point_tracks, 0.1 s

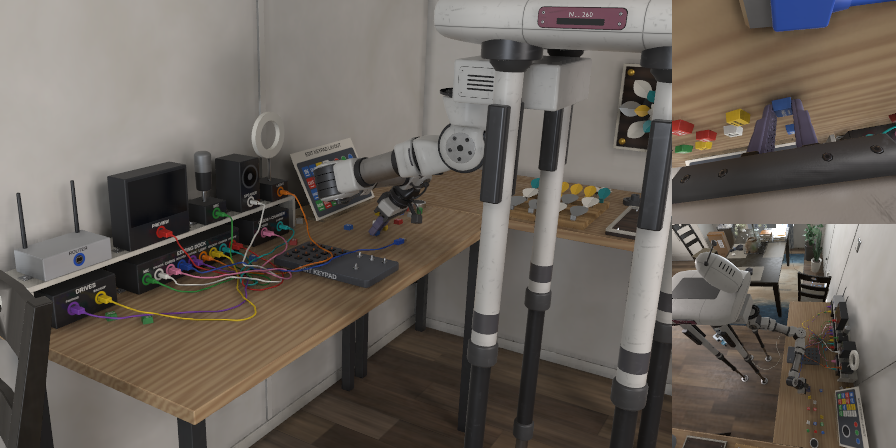R 116 16 2099, -48 68 55, -56 24 -79, 21. Base. Camera 665, 1 -95 -30
0: (396.7, 199.8, 2.033)
1: (378.5, 226.8, 2.115)
2: (371.3, 230.3, 2.083)
base: (0.000, 0.000, 0.000)

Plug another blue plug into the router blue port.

0: (396.6, 199.7, 2.033)
1: (379.7, 226.2, 2.120)
2: (370.1, 230.9, 2.078)
